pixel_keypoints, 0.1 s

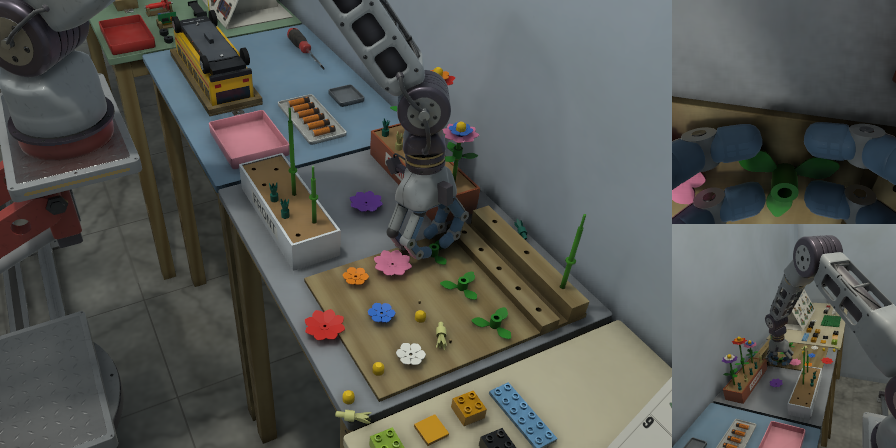R 150 38 1081, 10 84 53, 81 -38 45, 21, tips 18 -19 131, 18 19 131, -18 19 131, -18 -19 131. Base. Camera 734, 0 -77 -64

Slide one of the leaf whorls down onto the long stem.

R588437500583540501597527498t500505500i500495500m500495500r500505500
